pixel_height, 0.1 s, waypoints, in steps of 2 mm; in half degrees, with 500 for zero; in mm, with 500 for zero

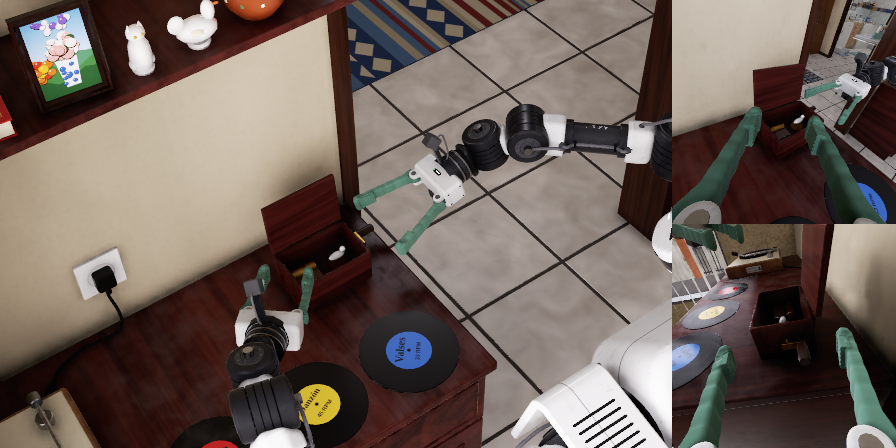R -15 1480 1351, -81 26 -52, -54 0 84, 124. L -173 1364 1134, 12 28 95, 99 0 -13, 56. Camera 2346, -5 74 67, 100 7 0

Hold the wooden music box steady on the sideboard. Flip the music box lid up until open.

R393198455500500500500 L284278491500500499500
